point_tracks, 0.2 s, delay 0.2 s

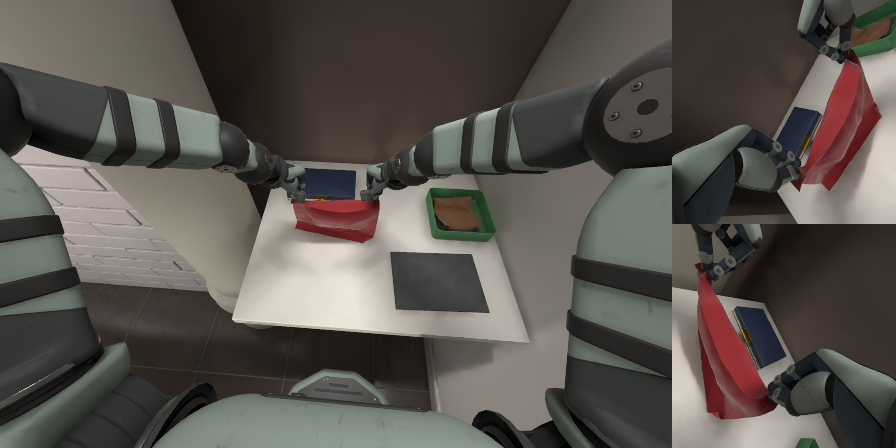R 93 -70 633, -1 58 81, -28 -78 56, 0, tips 14 35 104, 20 40 105, 5 37 104, -8 36 47. L -94 -71 627, 0 58 82, -37 76 -54, 0, tips 12 -33 105, 21 -40 105, 5 -38 104, -8 -36 47. Base. Head 5 54. Camera 671, 0 -58 -81
0: (380.0, 155.8, 0.535)
1: (374.2, 197.4, 0.627)
2: (371.3, 191.6, 0.638)
3: (0.014, 0.035, 0.104)
4: (0.020, 0.040, 0.105)
5: (0.005, 0.037, 0.104)
6: (-0.008, 0.036, 0.047)
10: (289.5, 155.2, 0.529)
11: (294.7, 196.9, 0.622)
12: (298.4, 191.2, 0.633)
13: (0.012, -0.033, 0.105)
14: (0.021, -0.040, 0.105)
15: (0.005, -0.038, 0.104)
16: (-0.008, -0.036, 0.047)
base: (0.000, 0.000, 0.000)
head: (0.080, 0.949)

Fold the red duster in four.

0: (380.3, 155.9, 0.535)
1: (374.5, 197.6, 0.626)
2: (371.5, 191.8, 0.638)
3: (0.017, 0.064, 0.087)
4: (0.015, 0.025, 0.097)
5: (0.003, 0.024, 0.095)
6: (-0.008, 0.035, 0.048)
10: (289.9, 155.3, 0.529)
11: (294.9, 197.0, 0.621)
12: (298.6, 191.3, 0.632)
13: (0.017, -0.066, 0.086)
14: (0.013, -0.024, 0.096)
15: (0.003, -0.026, 0.096)
